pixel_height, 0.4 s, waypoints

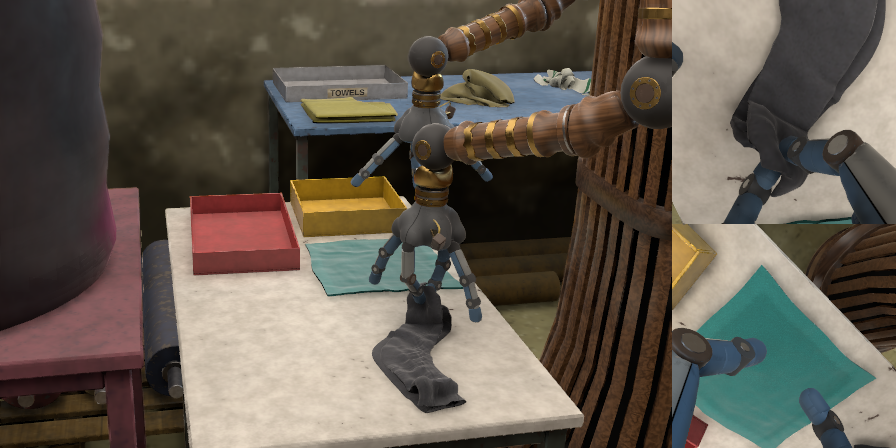R 196 646 1966, 0 100 0, 17 0 -99, 49, tips 0 -35 179, 146 0 157, 0 34 178, -146 0 157. L 171 739 1606, -3 100 -3, -67 -5 -74, 0, tips 0 7 176, 116 0 177, 1 -11 174, -115 0 177. Base. Camera 808, 0 35 94, 100 -1 0

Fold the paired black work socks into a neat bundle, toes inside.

R421185161500500500501t500500500i501500500m500500500r500500500 L411290096504468497500t500474480i500500500m499533474r500500500 B500500500
